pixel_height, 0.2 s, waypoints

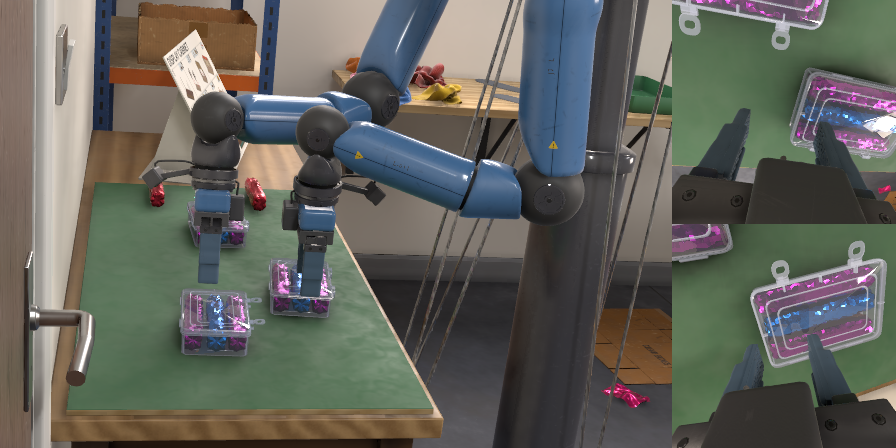R -132 556 1399, 2 98 -18, 10 -18 -98, 46. L 14 555 1413, 0 100 7, -11 -7 99, 66. Base. Camera 639, 3 32 95, 100 -10 0

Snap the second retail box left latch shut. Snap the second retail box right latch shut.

R182277087496498500495 L288283087503498501500 B500499500
